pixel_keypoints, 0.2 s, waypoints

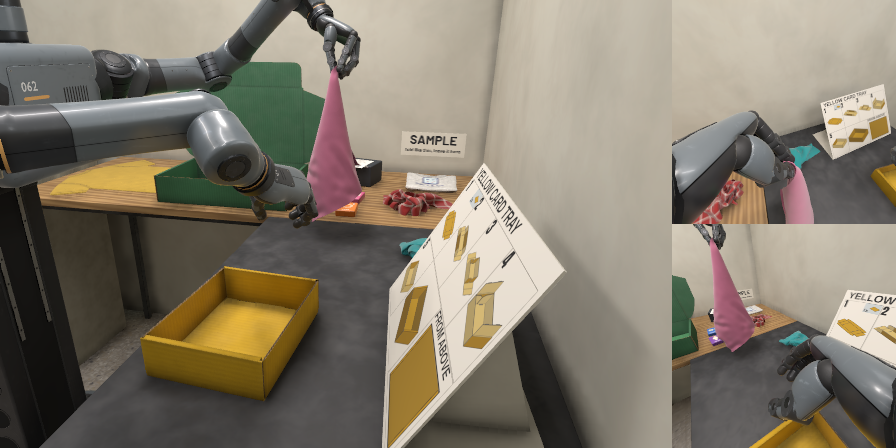R -101 -23 778, -25 53 81, 90 -17 39, 36, tips 17 21 124, 26 73 125, 6 74 124, -15 74 121. L 7 -356 1037, -10 98 -15, -98 -8 17, 0, tips 15 -36 124, 24 -50 125, 6 -50 124, -13 -48 121. Base. Camera 444, 1 -93 -35

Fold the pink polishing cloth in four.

R451407502421489483454480494t499499500i500501500m500500500r500500500 L508200517498271521508271520t503483494i499509496m500503499r500500500 B500500500
